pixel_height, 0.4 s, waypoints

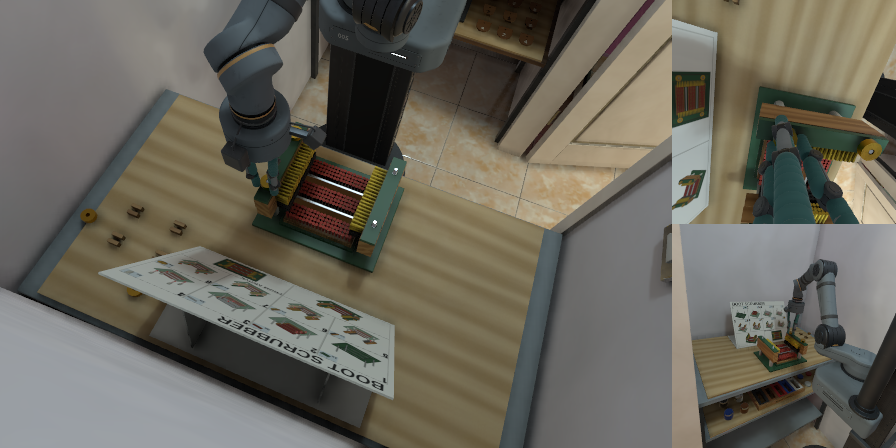R -88 687 394, 0 100 1, -55 -1 84, 27. Base. Camera 838, 5 91 41, 100 -5 0

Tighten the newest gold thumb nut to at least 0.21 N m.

R266180151500598502494 B500500500
